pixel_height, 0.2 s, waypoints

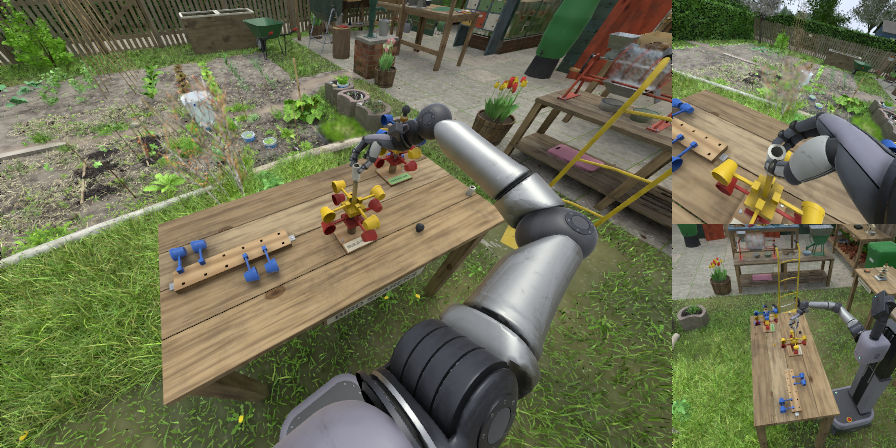R 56 356 498, -52 81 -27, -47 -1 88, 16, tips 12 25 104, 20 53 105, 5 54 105, -8 36 47. Base. Head -33 50. Camera 645, 0 77 64, 100 0 0

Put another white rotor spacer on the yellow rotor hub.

R356171271500500500485t501512497i499493498m500493497r500500500 B500500500 E501500
